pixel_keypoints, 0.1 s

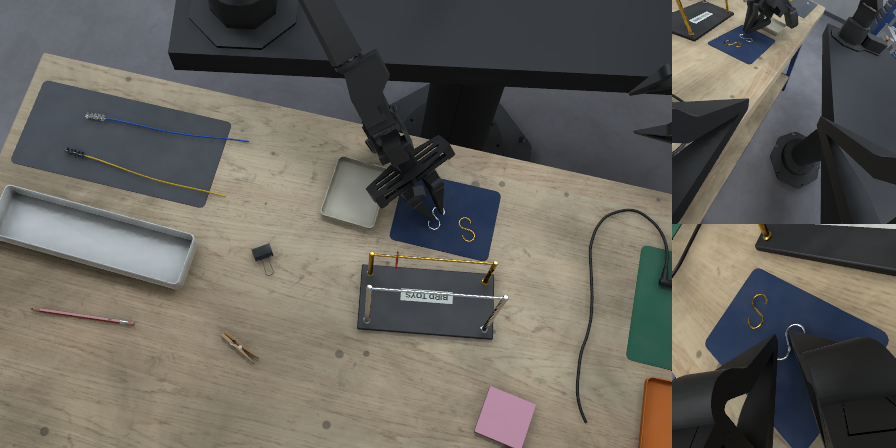R 164 -23 1407, 48 68 56, -80 59 -3, 12. L 491 -181 1356, -85 16 51, 0 -95 31, 66. Camera 1346, -2 -34 -94

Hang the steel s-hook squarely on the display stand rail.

R566403501604471501589488501 L870306500
